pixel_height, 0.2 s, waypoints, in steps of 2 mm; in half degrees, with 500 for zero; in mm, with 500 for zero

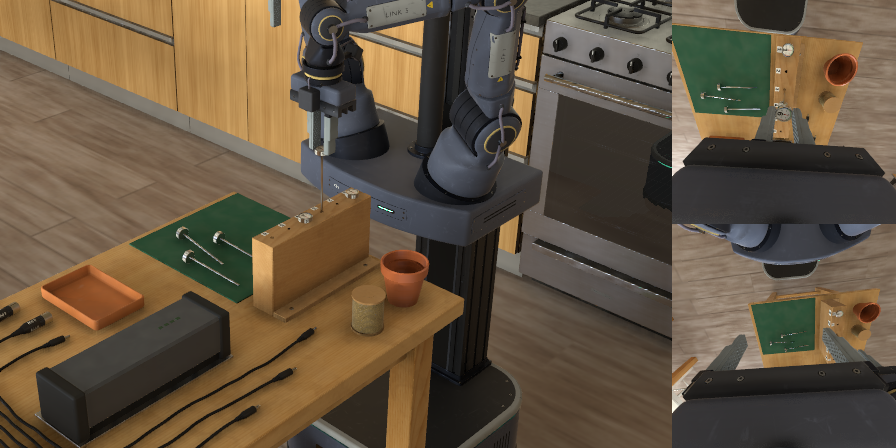R -56 708 1986, 0 100 0, 73 0 -68, 110. L -8 835 1754, 0 100 0, 74 0 -67, 24. Camera 1928, 1 49 87, 100 -2 0

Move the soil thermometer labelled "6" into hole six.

R297027610500500500500 L318128562500500500476
